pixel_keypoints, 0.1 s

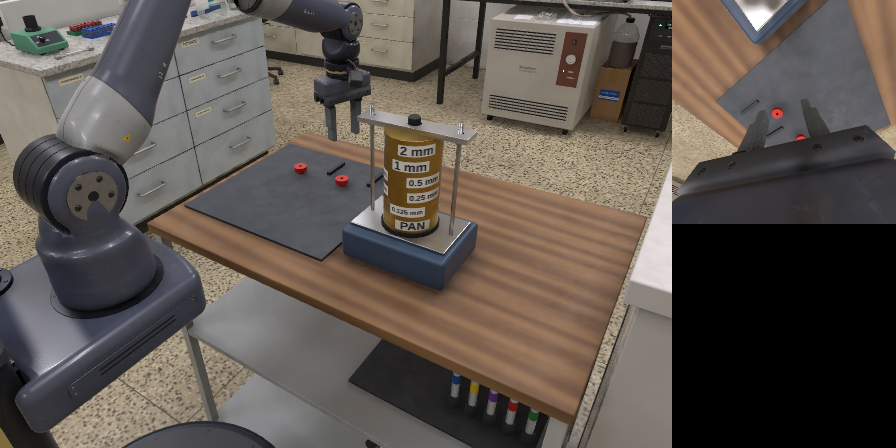R 17 -198 1096, 4 83 55, -82 34 -46, 48. Base. Camera 628, -4 -83 -55

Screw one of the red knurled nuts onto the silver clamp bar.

R499302542509372546493390533 B500500500
